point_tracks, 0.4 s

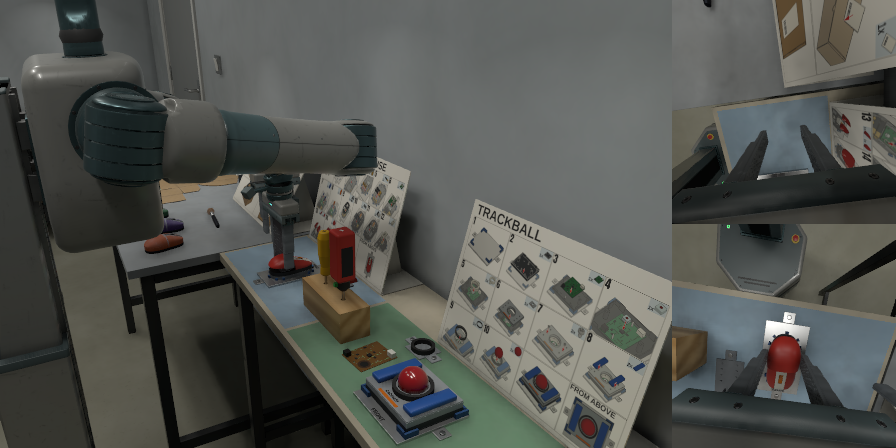R -133 88 1469, 3 93 36, -46 -31 83, 59. L -161 6 1622, 3 93 36, 89 -19 41, 60. Base. Camera 656, -3 -93 -36
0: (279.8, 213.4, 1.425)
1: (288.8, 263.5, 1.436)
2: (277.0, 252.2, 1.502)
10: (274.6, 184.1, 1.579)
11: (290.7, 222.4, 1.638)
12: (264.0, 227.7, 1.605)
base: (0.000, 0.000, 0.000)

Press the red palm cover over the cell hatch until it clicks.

0: (280.3, 216.7, 1.429)
1: (288.7, 266.0, 1.443)
2: (278.0, 255.8, 1.502)
10: (274.5, 184.1, 1.579)
11: (290.7, 222.4, 1.638)
12: (264.0, 227.8, 1.605)
